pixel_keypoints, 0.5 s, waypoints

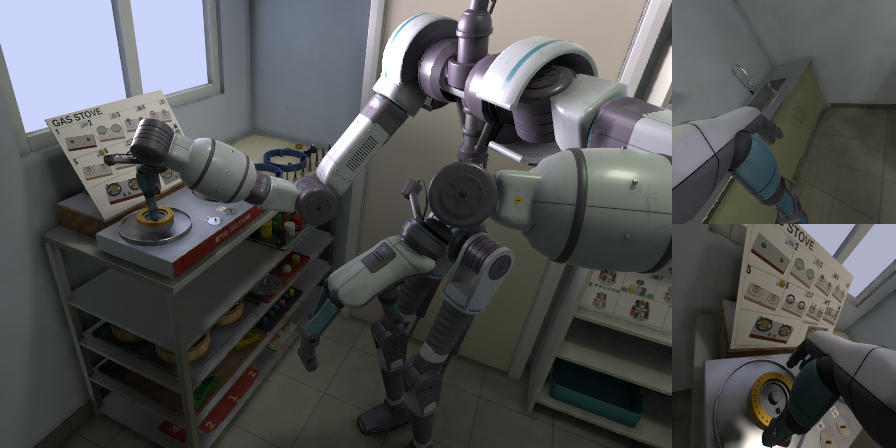R -506 -57 1244, -7 85 51, -38 -50 78, 72, tips 21 -5 153, 22 121 155, 9 54 92. L 26 163 646, -7 86 50, 90 -16 40, 119, tips 22 14 152, 30 -130 154, 6 -130 154. Base. Camera 755, 7 -86 -50

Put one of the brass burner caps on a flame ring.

R311404496318477494316452499t500500500i500500500m500500503 L526567500
